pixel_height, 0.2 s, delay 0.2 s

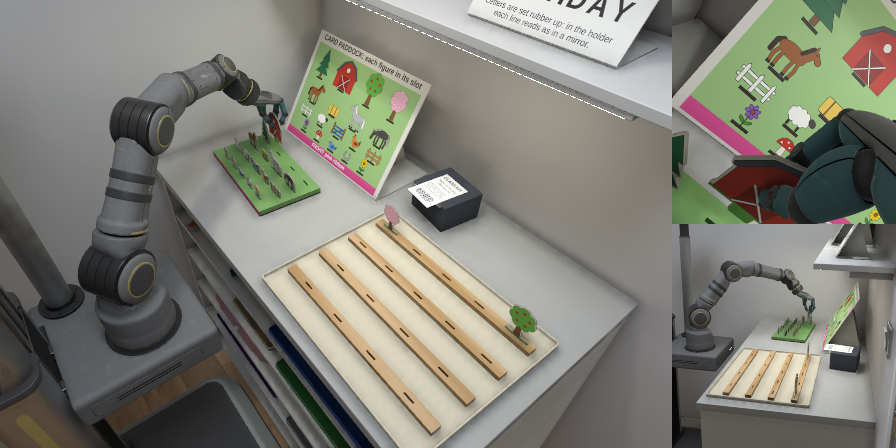R -172 659 1100, 7 100 7, 87 -9 48, 0, tips 12 34 104, 17 44 106, 3 46 105. Base. Camera 769, -1 68 73, 100 1 0

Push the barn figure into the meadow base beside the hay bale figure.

R274131083500500500500t501513495i499489496m500496498 B500500500
